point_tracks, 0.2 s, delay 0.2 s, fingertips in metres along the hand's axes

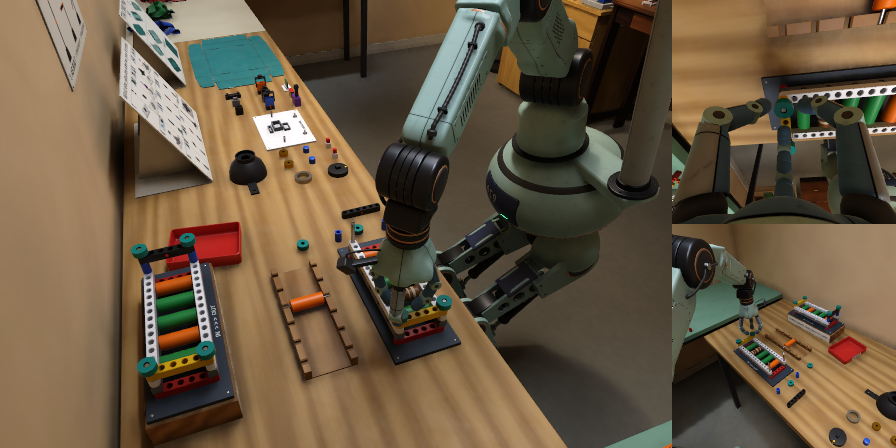R 104 132 764, 3 77 64, 29 -62 73, 35, tips 0 -25 146, 23 13 146, -22 13 147. Base. Camera 683, -3 -77 -64
0: (404.8, 250.7, 0.687)
1: (396.5, 318.5, 0.744)
2: (403.0, 292.9, 0.784)
3 thumb: (0.000, -0.025, 0.146)
4 index: (0.023, 0.013, 0.146)
5 middle: (-0.022, 0.013, 0.147)
base: (0.000, 0.000, 0.000)

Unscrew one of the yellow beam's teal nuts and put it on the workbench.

0: (404.3, 257.7, 0.697)
1: (397.0, 321.0, 0.758)
2: (401.9, 301.6, 0.788)
3 thumb: (0.000, -0.018, 0.146)
4 index: (0.017, 0.010, 0.146)
5 middle: (-0.015, 0.009, 0.146)
